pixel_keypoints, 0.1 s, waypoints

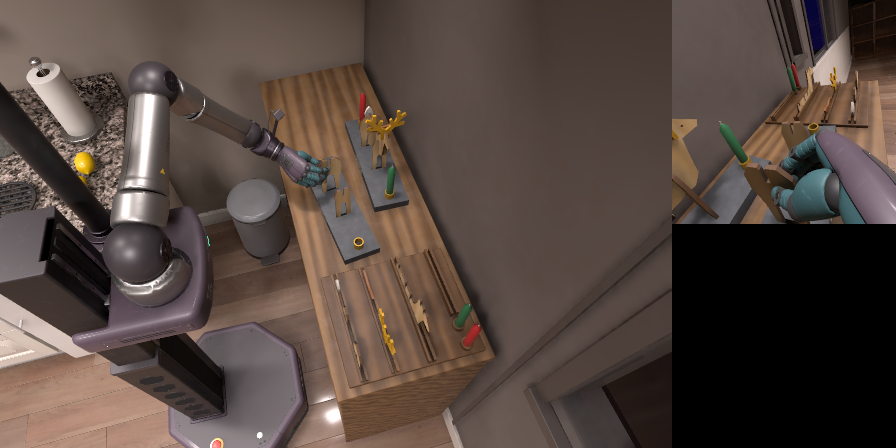R -35 -165 1306, 78 6 63, 38 75 -54, 2, tips 15 41 124, 21 58 125, 4 57 123, -12 64 122, -28 66 109. Base. Camera 1142, -4 -54 -84

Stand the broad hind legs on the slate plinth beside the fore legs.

R454411509487417506489422510t500509497i500496499m500496499l500500500 B500501500
